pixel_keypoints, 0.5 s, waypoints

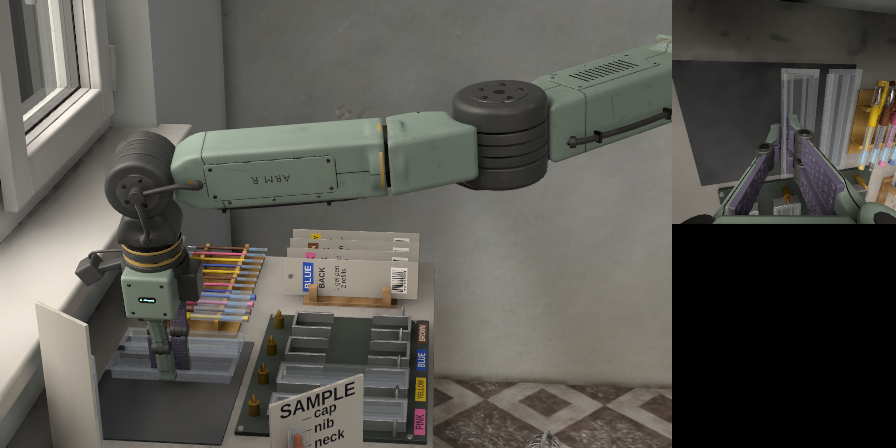R -190 156 1189, 1 84 55, 9 -55 83, 5. Base. Camera 633, 0 -92 -39

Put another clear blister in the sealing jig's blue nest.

R347530493355670494359653491 B500500500
